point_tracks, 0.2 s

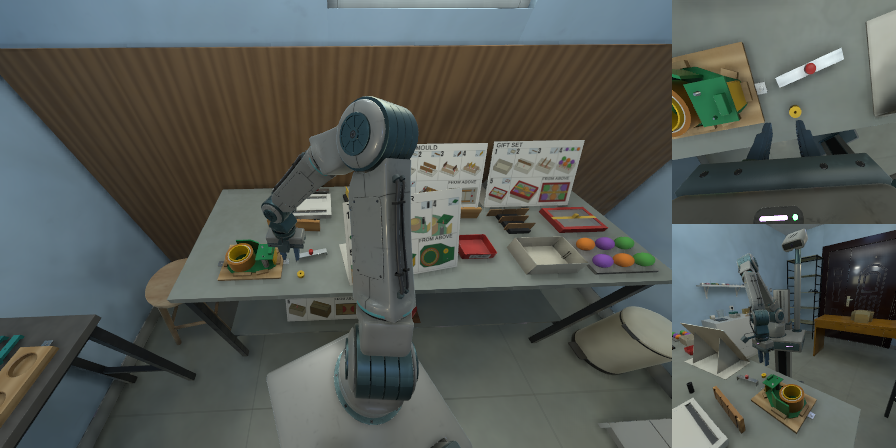R -154 109 764, 1 69 72, 100 4 -5, 33. Base. Head -25 46. Camera 732, 0 -70 -72
0: (284.0, 231.5, 0.678)
1: (282.3, 254.5, 0.766)
2: (297.7, 255.3, 0.763)
base: (0.000, 0.000, 0.000)
head: (-0.437, 0.801)

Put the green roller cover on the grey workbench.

0: (270.6, 224.4, 0.686)
1: (270.3, 248.3, 0.773)
2: (285.6, 248.4, 0.772)
head: (-0.440, 0.802)
